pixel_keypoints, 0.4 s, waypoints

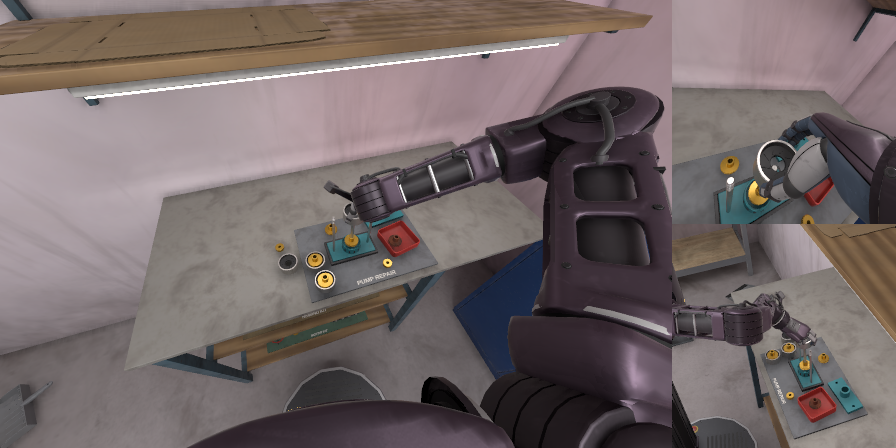R 49 -34 579, -30 45 84, 51 -68 54, 51, tips 13 5 105, 20 68 105, 5 69 105, -8 36 47, -18 35 43. Base. Head -7 52. Camera 1522, 0 -62 -78

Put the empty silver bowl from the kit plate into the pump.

R534469604511512596521492578t502522498i499489499m500490498r500500500l500500500 B500500500
